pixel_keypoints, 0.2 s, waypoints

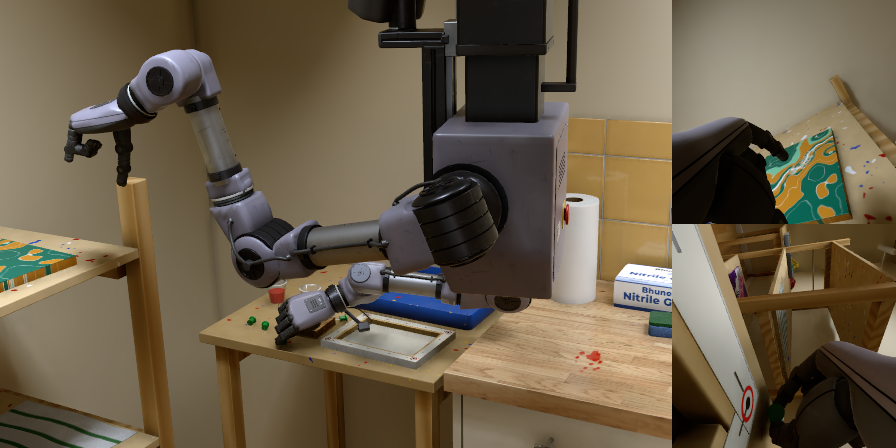R -120 253 2049, -64 54 55, -64 3 -77, 0, tips 14 38 122, 21 58 124, 5 44 68, -11 40 60, -27 38 55. L -389 -91 1474, -26 87 43, 92 36 -15, 59, tips 15 4 124, 25 -97 125, 5 -43 74, -11 -40 66, -27 -38 60. Base. Camera 837, -4 -96 -29

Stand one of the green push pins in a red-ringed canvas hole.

R479621498t502507498i500493497m500500498r500501497l500501498 L270311500281428500236400500t500500500i500500500m500500500r500500500l500500500
